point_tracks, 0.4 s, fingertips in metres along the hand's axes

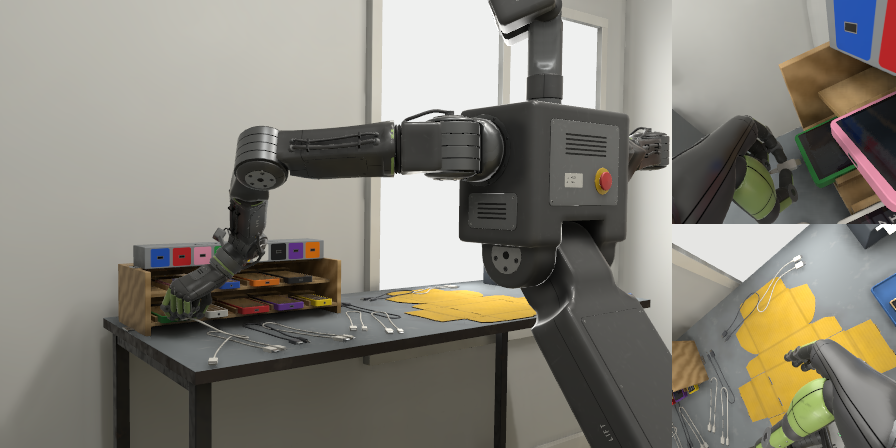R 461 -47 1800, -72 44 -53, -5 74 67, 96, tips 15 -12 123, 21 106 124, 4 106 125, -13 107 122, -28 104 102. L -324 207 1363, -23 94 25, 82 5 57, 2, tips 18 -34 106, 18 -56 108, 7 -45 63, -10 -43 56, -22 -41 51. Base. Camera 303, 1 -100 -5
0: (525.2, 188.5, 1.864)
1: (505.6, 190.1, 1.761)
2: (496.2, 221.6, 1.839)
3 thumb: (0.015, -0.012, 0.123)
4 index: (0.021, 0.106, 0.124)
5 middle: (0.004, 0.106, 0.125)
6 ring: (-0.013, 0.107, 0.122)
7 little: (-0.028, 0.104, 0.102)
10: (191.1, 268.9, 1.332)
11: (186.0, 321.2, 1.369)
12: (176.2, 321.6, 1.357)
13 thumb: (0.018, -0.034, 0.106)
14 index: (0.018, -0.056, 0.108)
15 middle: (0.007, -0.045, 0.063)
16 ring: (-0.010, -0.043, 0.056)
17 little: (-0.022, -0.041, 0.051)
base: (0.000, 0.000, 0.000)

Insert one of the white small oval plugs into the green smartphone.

0: (525.2, 188.5, 1.865)
1: (505.6, 190.1, 1.761)
2: (496.2, 221.6, 1.840)
10: (190.4, 268.9, 1.334)
11: (184.9, 320.9, 1.372)
12: (175.5, 321.2, 1.360)
13 thumb: (0.018, -0.041, 0.102)
14 index: (0.020, -0.049, 0.104)
16 ring: (-0.010, -0.043, 0.055)
17 little: (-0.021, -0.041, 0.052)
